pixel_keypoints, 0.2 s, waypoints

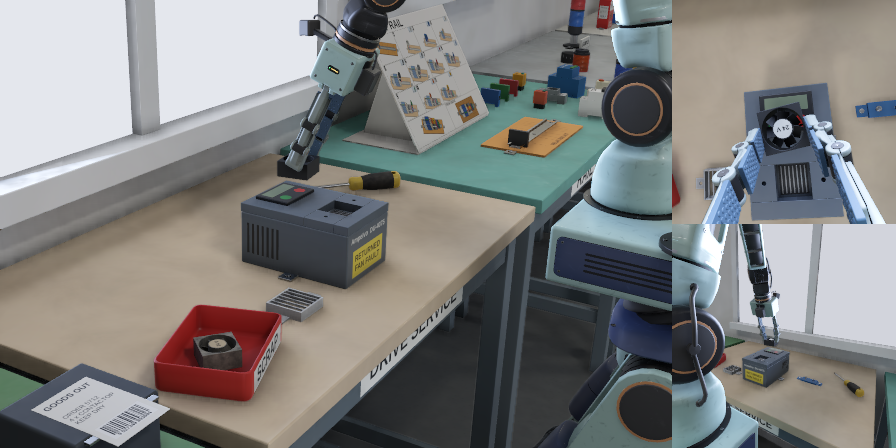R -46 -112 1416, -39 79 47, 36 -33 87, 49. Base. Camera 593, 3 -93 -36

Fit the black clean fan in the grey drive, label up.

R526305486485413493504398486 B501500500
